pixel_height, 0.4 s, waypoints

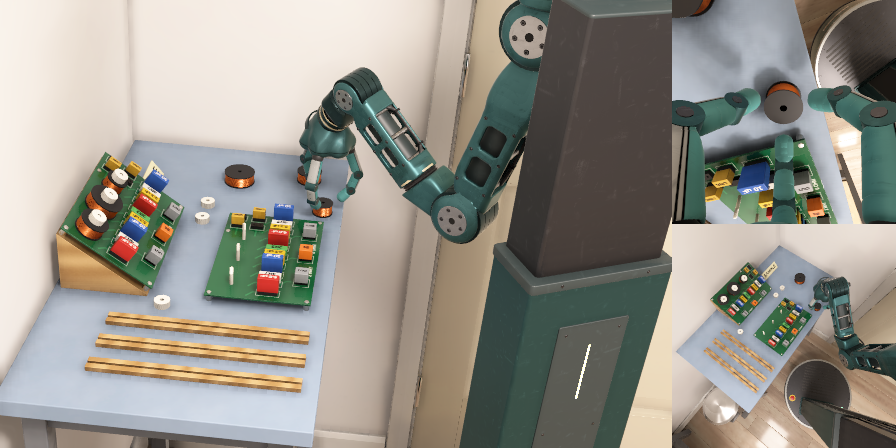R 42 908 1596, 0 100 0, 59 0 -81, 48, tips 0 -32 153, 28 16 152, -28 16 152. Base. Camera 949, 4 52 85, 100 -7 0

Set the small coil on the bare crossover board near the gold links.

R322202022500500500500t500500500i500500500m500500500
